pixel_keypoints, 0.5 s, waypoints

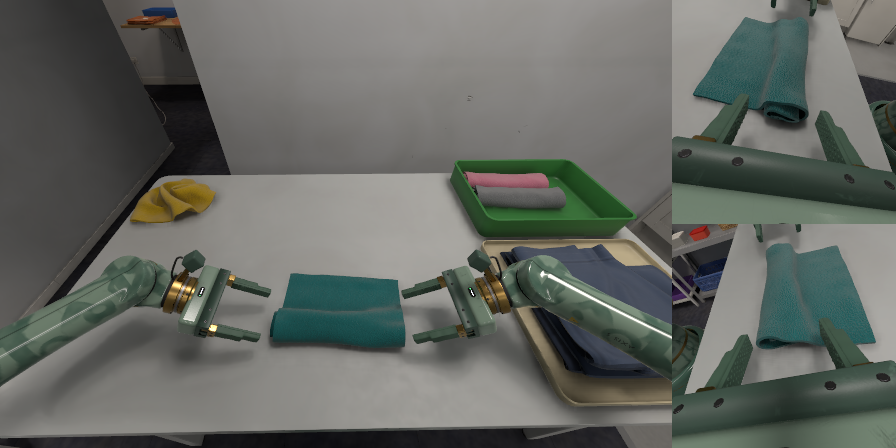R 146 169 493, -89 35 28, -5 -69 72, 78. L -145 167 496, 89 34 29, -4 71 -71, 78. Base. Head 0 45. Camera 522, 0 -71 -71

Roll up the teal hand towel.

R615632538556690536548616530 L383632533444688533449614527 B500500500 E500500
